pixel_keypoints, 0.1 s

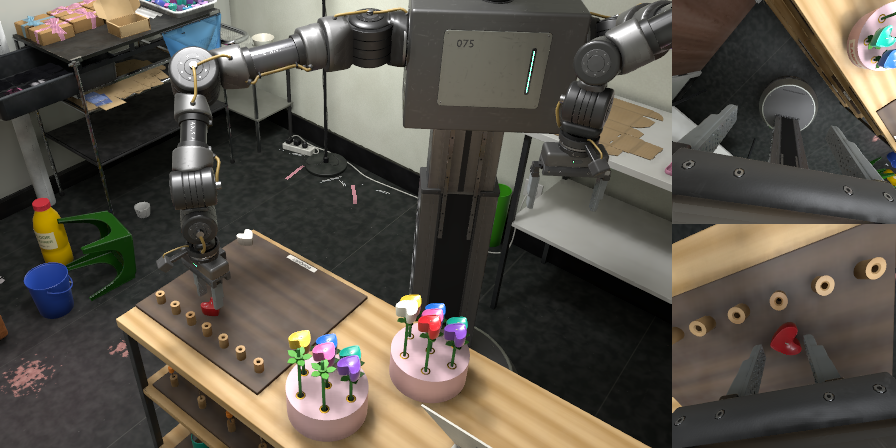R -276 159 1428, -1 80 60, -71 -43 56, 48. L 438 -42 1262, 0 80 60, -100 -5 6, 110. Camera 1043, 0 -80 -60

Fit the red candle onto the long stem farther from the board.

R368545501384619501365596501 L737386500690464500757469500
